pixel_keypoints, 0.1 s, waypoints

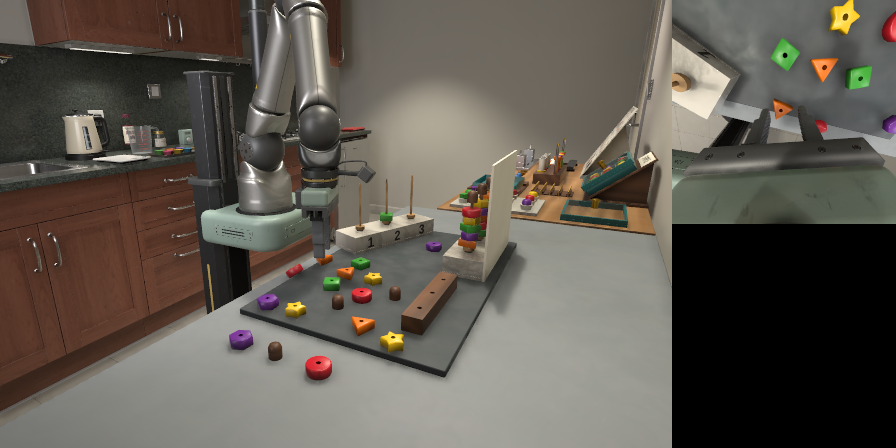R -26 44 809, 2 96 28, -18 28 -94, 40. Base. Camera 314, -2 -96 -28

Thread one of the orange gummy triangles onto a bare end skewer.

R484454506488539502483553510 B500499500
